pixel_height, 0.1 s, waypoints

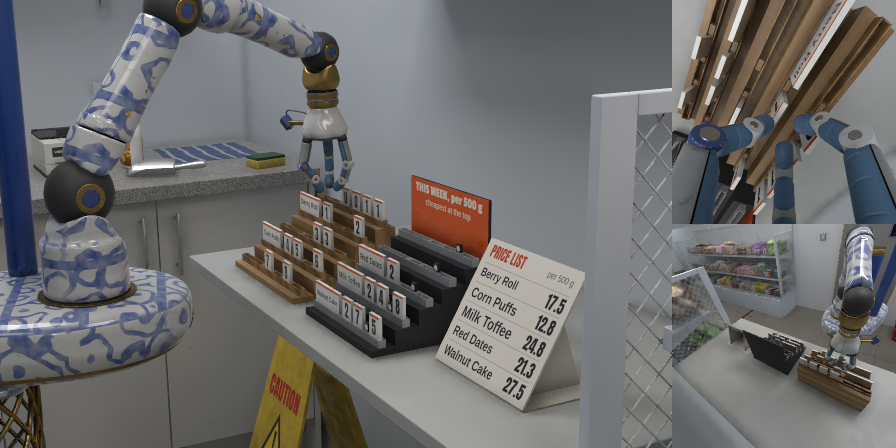R -22 392 1933, 5 100 3, 90 -6 44, 21, tips 0 -19 147, 16 9 147, -16 9 146. Base. Camera 571, -1 24 97, 100 2 0

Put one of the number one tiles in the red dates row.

R329194156500500500499t500502500i499500500m500500500 B500499500
